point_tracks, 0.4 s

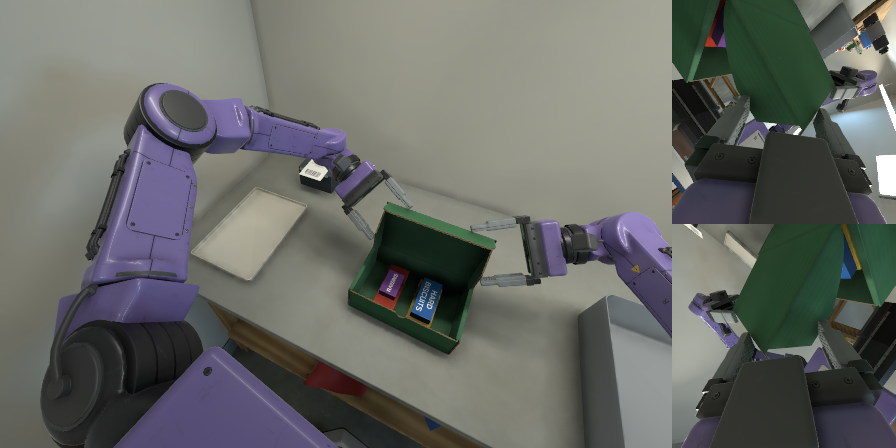R 278 58 557, -92 16 37, 18 98 1, 92. L 110 -11 617, 60 78 -18, 71 -63 -32, 92. Base. Head 34 49. Camera 662, 0 -66 -75
0: (556.5, 245.1, 0.513)
1: (476.2, 224.4, 0.556)
2: (486.3, 282.4, 0.557)
10: (352.2, 175.5, 0.638)
11: (408.1, 200.7, 0.599)
12: (367.3, 234.3, 0.635)
base: (0.000, 0.000, 0.000)
head: (0.597, 0.849)

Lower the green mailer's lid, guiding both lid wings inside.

0: (550.3, 279.3, 0.484)
1: (466.2, 253.7, 0.531)
2: (476.3, 304.2, 0.565)
10: (337.6, 199.1, 0.609)
11: (395.9, 226.7, 0.573)
12: (360.3, 254.1, 0.642)
head: (0.595, 0.849)
